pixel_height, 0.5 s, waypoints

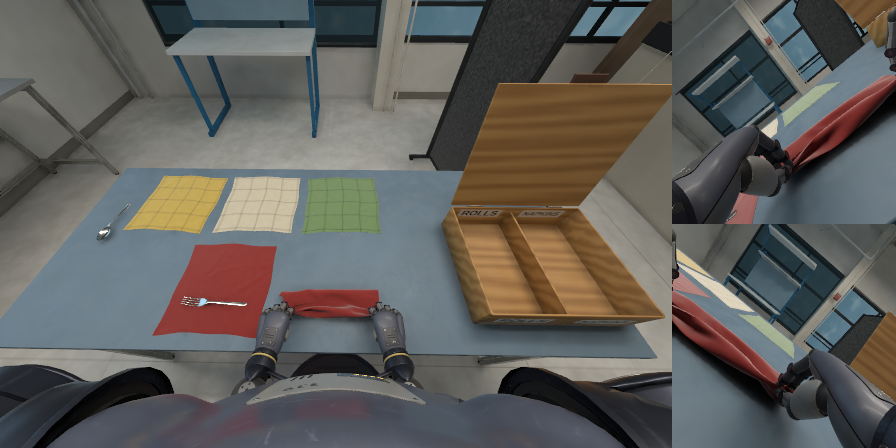R 111 683 163, -5 87 50, -9 -50 86, 0, tips 16 48 121, 23 58 126, 4 54 125, -13 49 122, -28 51 109. L -134 682 163, 6 87 50, -11 50 -86, 0, tips 16 -48 121, 21 -55 125, 3 -54 124, -12 -51 122, -28 -53 109. Base. Head 0 54. Camera 715, 0 81 58, 100 0 0

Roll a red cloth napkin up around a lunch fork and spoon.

R373316027503500500500t501511495i498484494m500494497r500501500l500500500 L288316026503500500500t501491496i499510496m500503498l500500500 B500500501 E500500
